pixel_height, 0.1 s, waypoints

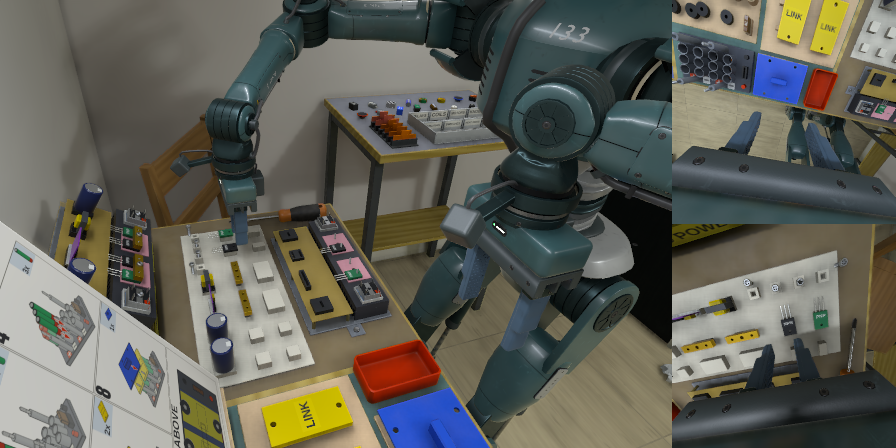R -143 474 659, 1 100 0, -35 0 94, 28. L 177 318 328, 0 100 0, -35 0 94, 62. Base. Camera 534, 4 56 83, 100 -6 0

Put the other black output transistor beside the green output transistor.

R231232053501501500500 L490310216500499500500 B500500500
